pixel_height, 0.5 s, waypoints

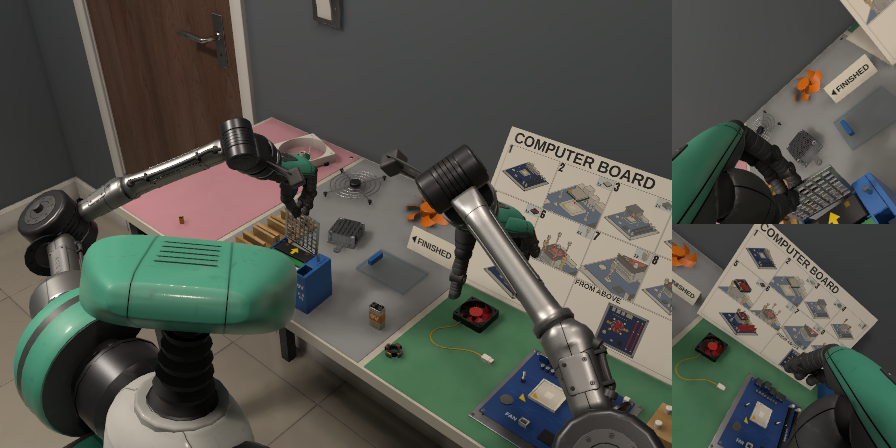R 174 622 764, 0 100 -1, 70 1 71, 96, tips 15 -12 123, 21 106 124, 4 106 125, -13 107 122, -28 104 102. L -90 732 1082, -2 99 12, -66 8 -74, 0, tips 15 -39 124, 24 -52 126, 6 -52 125, -10 -43 55, -22 -42 51. Base. Camera 901, -2 58 82, 100 3 0

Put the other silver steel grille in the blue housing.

R481268279501500500500 L295211161493499492500t502486495i498507497m500507497r500500500l500500500 B500500500
